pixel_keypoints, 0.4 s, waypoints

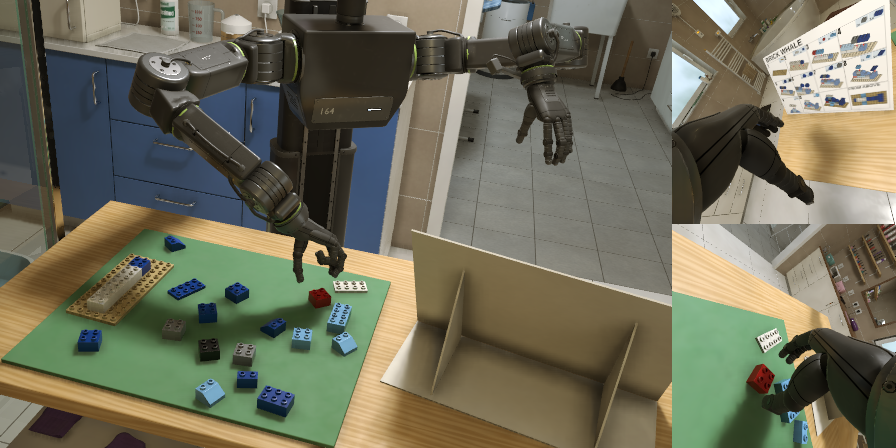R -35 91 1254, 2 96 27, 89 -13 43, 53, tips 13 6 104, 20 72 106, 6 72 105, -8 34 55, -18 33 50. L 370 -140 1267, -9 88 47, -35 -47 81, 81, tips 13 10 103, 18 -89 104, 3 -90 105, -11 -90 102, -24 -88 86. Base. Camera 742, 9 -88 -47

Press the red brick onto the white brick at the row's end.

R483485504469584503502574502t500500500i500499500m500500500r500500500l500500500 L712293500681371500713402500 B500500500
